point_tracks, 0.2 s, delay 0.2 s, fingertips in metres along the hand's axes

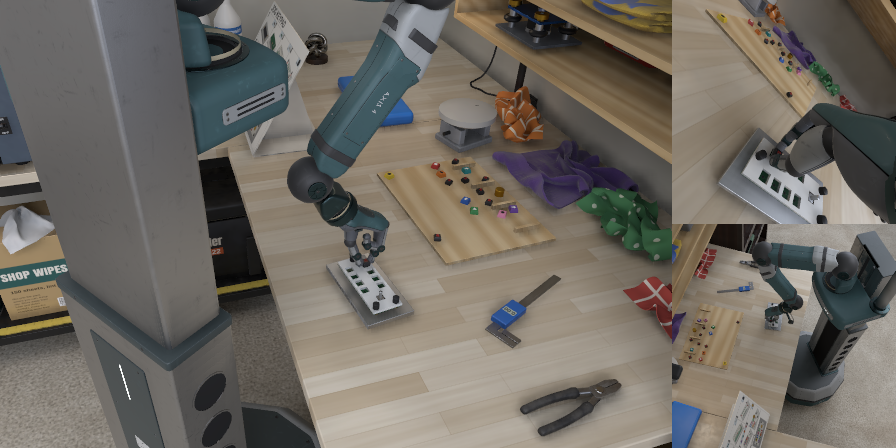R 56 66 1130, 0 83 56, 92 -22 33, 2, tips 15 35 124, 16 59 126, 7 45 62. Base. Camera 761, 2 -81 -59
0: (366.4, 204.3, 1.062)
1: (359.4, 258.7, 1.126)
2: (369.6, 255.9, 1.133)
3 thumb: (0.015, 0.035, 0.124)
4 index: (0.016, 0.059, 0.126)
5 middle: (0.007, 0.045, 0.062)
base: (0.000, 0.000, 0.000)

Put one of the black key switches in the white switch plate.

0: (366.4, 205.6, 1.065)
1: (359.9, 259.8, 1.129)
2: (369.3, 257.3, 1.136)
3 thumb: (0.017, 0.045, 0.121)
4 index: (0.018, 0.048, 0.122)
